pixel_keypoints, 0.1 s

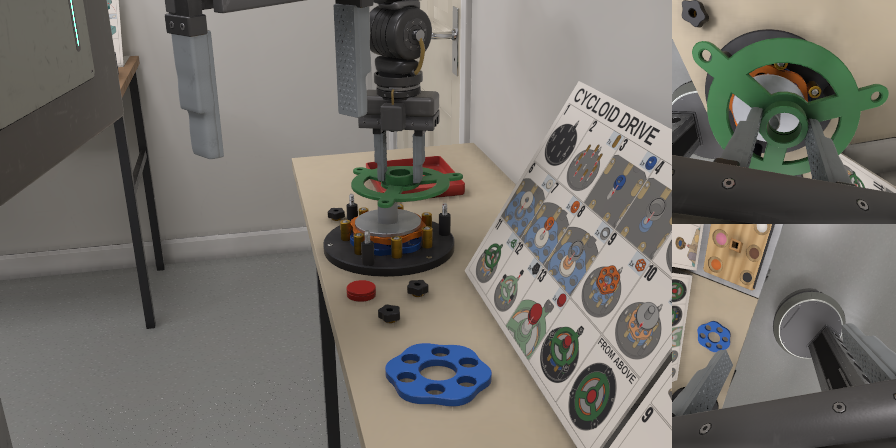R -33 -70 518, 5 92 38, -74 29 -61, 110. L 96 -77 1202, 5 92 38, 95 7 -30, 43. Base. Camera 511, -5 -92 -38

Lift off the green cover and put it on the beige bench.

R434095501 L587289522605405524570404518 B500500500
